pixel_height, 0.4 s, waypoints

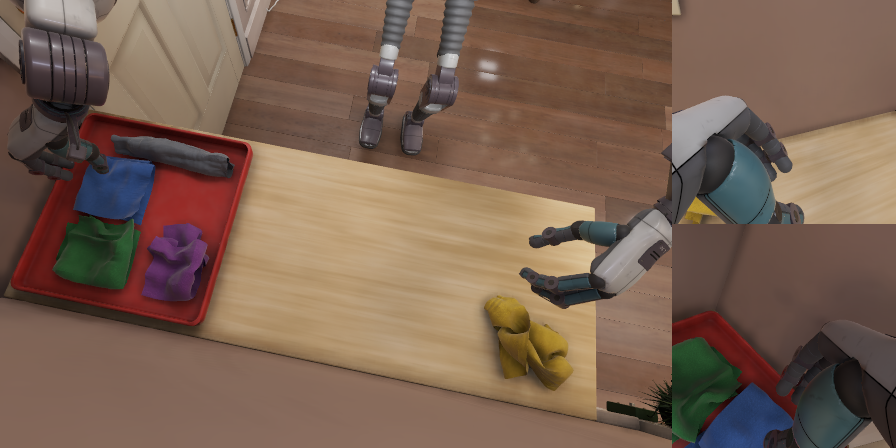R -438 623 290, 1 100 1, -99 1 -10, 41, tips 21 27 153, 30 88 154, 6 88 155. L 348 584 122, -54 82 19, 32 -1 95, 38, tips 22 -29 154, 30 -87 155, 5 -88 155. Base. Camera 765, 3 96 29, 100 -3 0

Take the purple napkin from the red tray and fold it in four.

R081167146500497500501t500500500i500500500m500500500 L537258181500500500501t500500500i500500500m500500500 B500500500
